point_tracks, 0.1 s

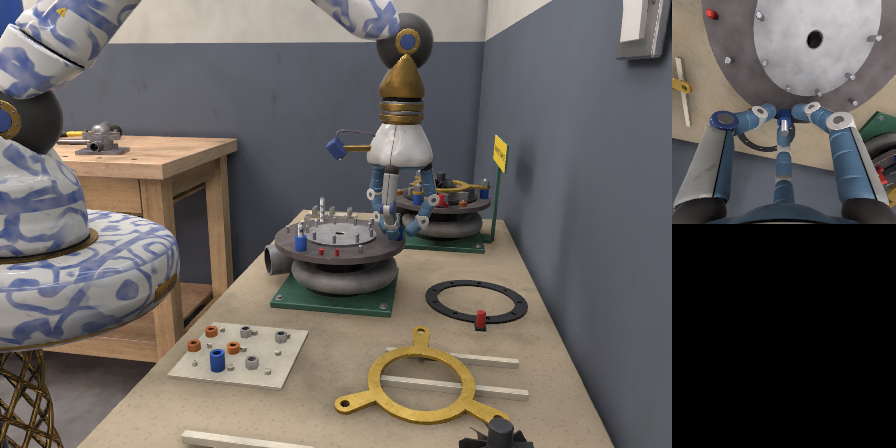R 88 4 742, -1 96 28, 37 -26 89, 23, tips 0 -19 146, 16 10 147, -18 10 147. Base. Camera 317, 1 -96 -28
0: (399.3, 142.8, 0.708)
1: (391.7, 229.9, 0.723)
2: (399.4, 222.1, 0.761)
3: (0.000, -0.019, 0.146)
4: (0.016, 0.010, 0.147)
5: (-0.018, 0.010, 0.147)
base: (0.000, 0.000, 0.000)

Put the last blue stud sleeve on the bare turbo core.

0: (399.3, 142.1, 0.708)
1: (391.5, 229.6, 0.722)
2: (399.8, 221.2, 0.762)
3: (0.000, -0.020, 0.146)
4: (0.017, 0.011, 0.147)
